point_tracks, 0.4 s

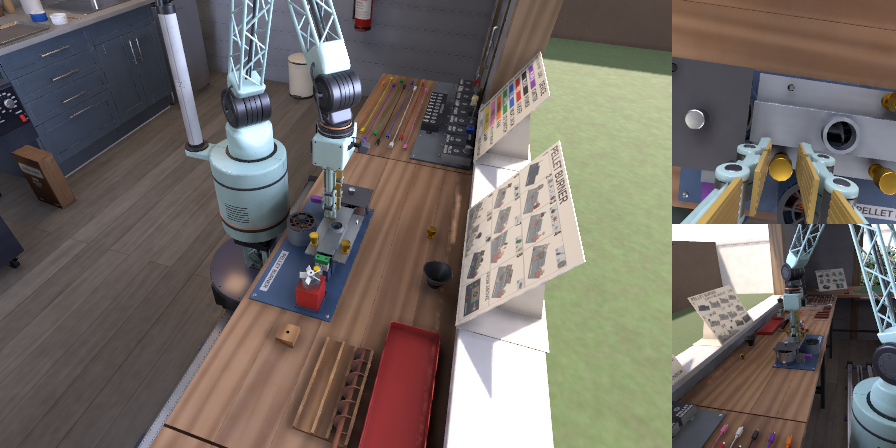R -10 -52 1128, -4 74 67, -31 63 -72, 29. Base. Camera 823, 3 -75 -66
0: (333.0, 169.7, 1.048)
1: (334.3, 199.7, 1.146)
2: (328.9, 210.0, 1.111)
base: (0.000, 0.000, 0.000)

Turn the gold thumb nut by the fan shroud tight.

0: (323.3, 166.8, 1.057)
1: (325.6, 197.0, 1.154)
2: (319.9, 207.0, 1.119)
base: (0.000, 0.000, -0.001)
